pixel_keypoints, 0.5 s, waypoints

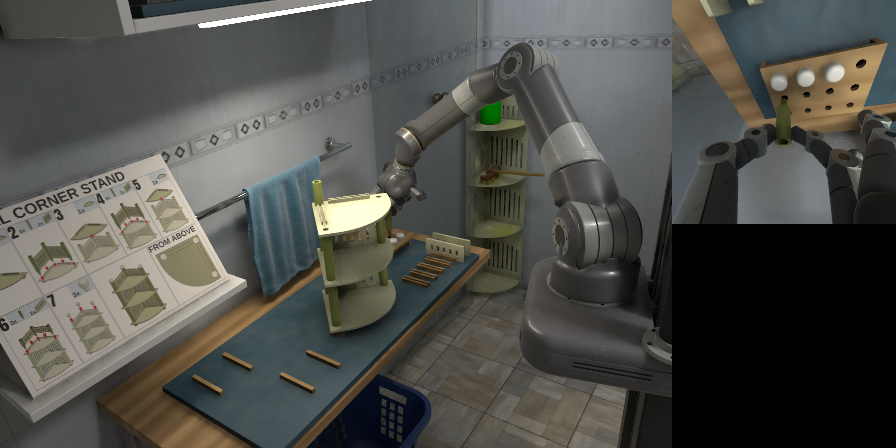R 162 -35 1661, -17 70 69, -79 33 -52, 15, tips 0 -21 176, 30 103 172, 0 17 178, -30 104 173. Base. Camera 802, -9 -90 -42

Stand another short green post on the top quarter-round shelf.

R560409479552454478547456482t500507498i500491504m500491497r500504497 B500500500
